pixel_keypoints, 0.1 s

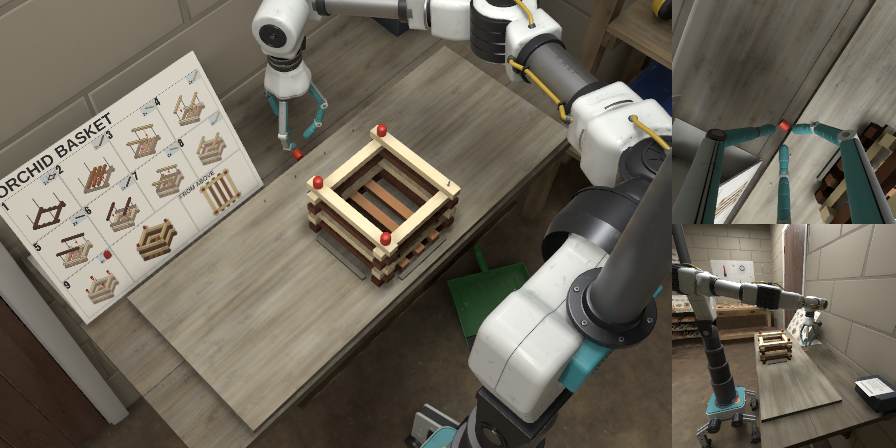R -78 -170 1510, 4 55 83, 72 57 -41, 30, tips 0 -22 200, 18 10 199, -18 10 200. Base. Camera 1264, -1 -52 -85

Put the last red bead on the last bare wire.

R452316516449366515466387515i500500500m500500500 B500500500
